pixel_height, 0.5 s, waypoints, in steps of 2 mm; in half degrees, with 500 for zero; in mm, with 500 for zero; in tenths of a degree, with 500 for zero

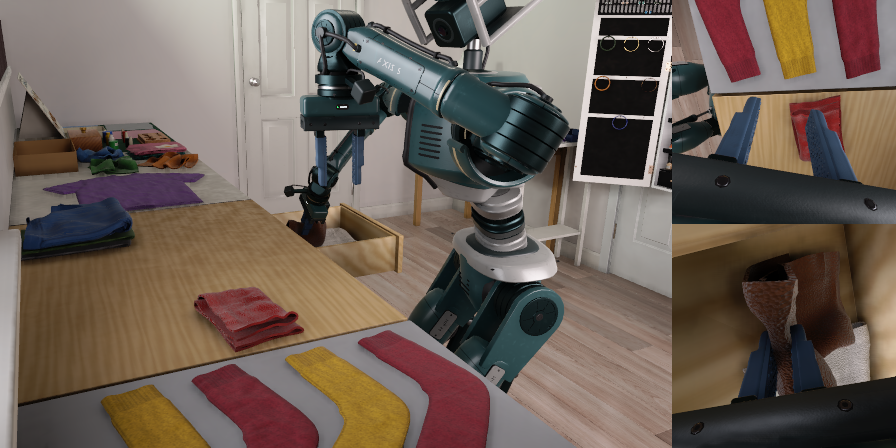R -91 572 1756, -31 87 38, -33 -47 82, 13. L 8 211 906, 2 100 -2, -98 1 -17, 41. Base. Camera 1337, 0 30 95, 100 -1 0

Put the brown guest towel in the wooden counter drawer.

R303237371486498498495 B500500500
